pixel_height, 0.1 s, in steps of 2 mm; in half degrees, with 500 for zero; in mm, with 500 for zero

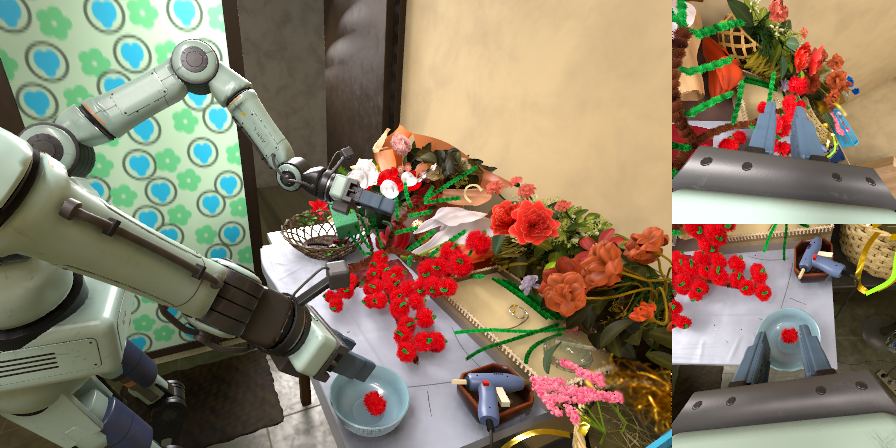R 19 384 394, 61 71 35, 50 0 -86, 38. L 108 306 744, 92 24 -32, -15 -54 -83, 22. Camera 1233, -1 42 91, 100 1 0

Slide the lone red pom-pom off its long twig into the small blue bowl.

done
